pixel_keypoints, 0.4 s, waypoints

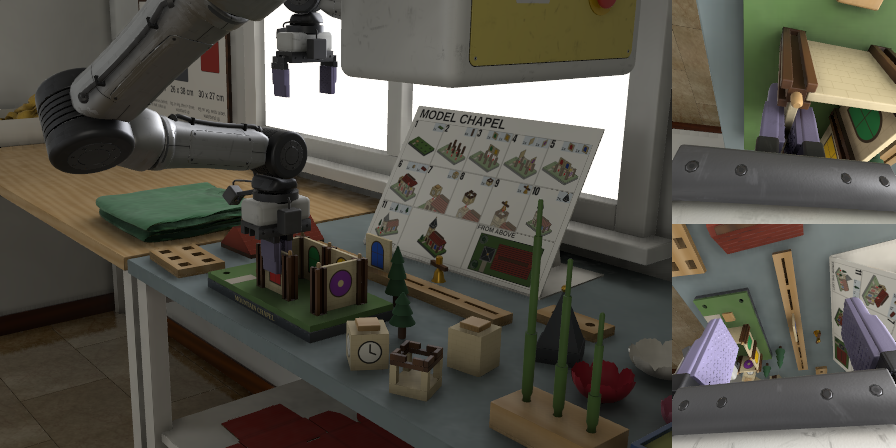R -58 -255 1543, -1 97 26, 79 -15 59, 94. L -92 61 1271, -1 97 24, 80 -14 58, 5. Base. Camera 459, 1 -97 -26

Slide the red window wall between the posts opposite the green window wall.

R468200500 L439445500450555503430561497 B500500500
